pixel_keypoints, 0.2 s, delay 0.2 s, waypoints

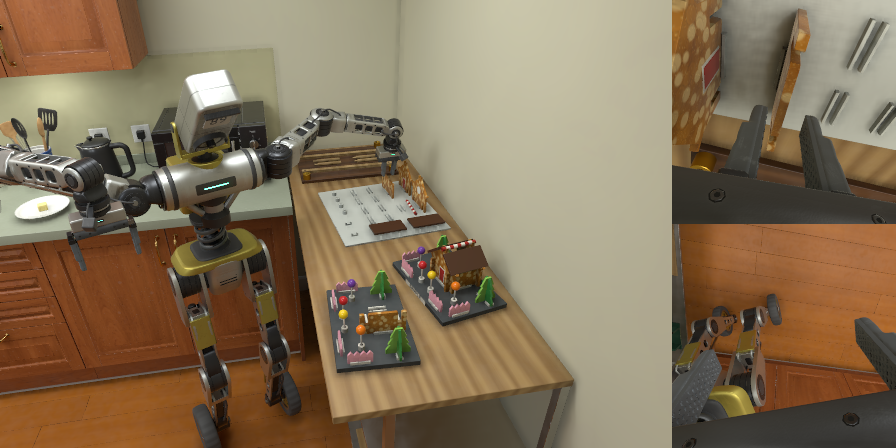R -525 75 1110, 3 86 51, -86 29 -43, 110. L 212 -211 1944, -4 72 70, -97 15 -21, 28. Base. Camera 914, -3 -86 -51

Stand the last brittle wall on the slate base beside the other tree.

R261480500 L554385500545423500556420500 B501500500
